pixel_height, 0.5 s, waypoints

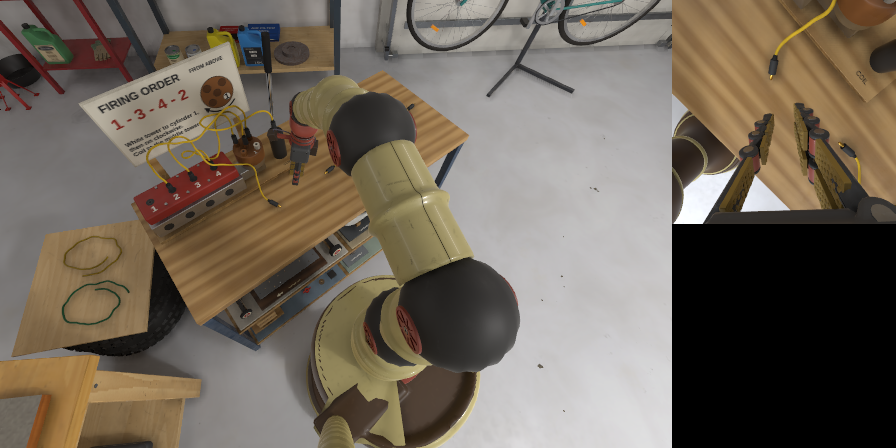R -127 802 610, -20 98 1, 3 -1 100, 26. Base. Camera 957, 0 88 48, 100 0 0

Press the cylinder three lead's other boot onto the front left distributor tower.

R270191093496528478500 B500500500
